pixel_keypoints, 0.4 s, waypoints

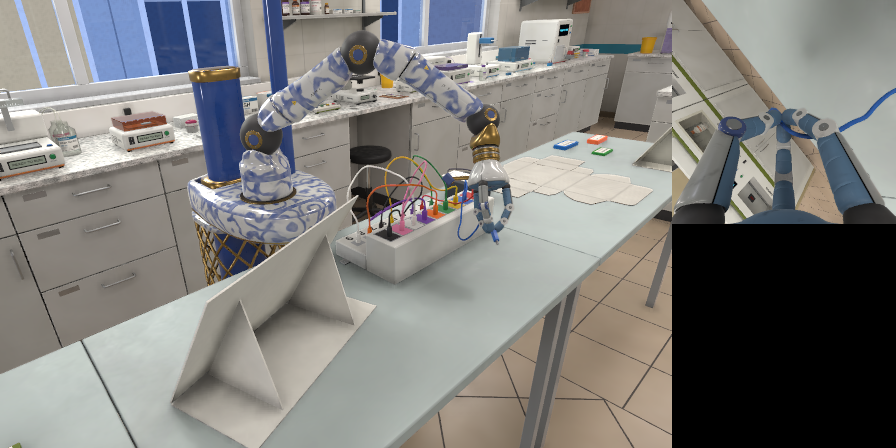R 352 5 981, 3 99 -16, 60 11 79, 3, tips 0 -12 146, 8 1 148, -8 4 147. Base. Camera 593, -4 -90 -42

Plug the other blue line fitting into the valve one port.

R643355509642432543649431530t500505497i498498499m503495498
